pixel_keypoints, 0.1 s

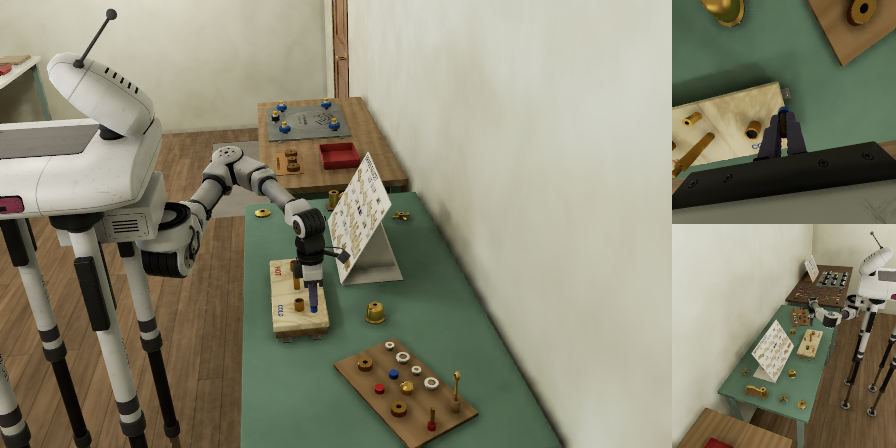R -59 196 1563, 3 88 47, 11 46 -88, 9. Base. Camera 1027, -3 -88 -47

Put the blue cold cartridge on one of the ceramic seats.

R464538523467593520467599525 B500500500
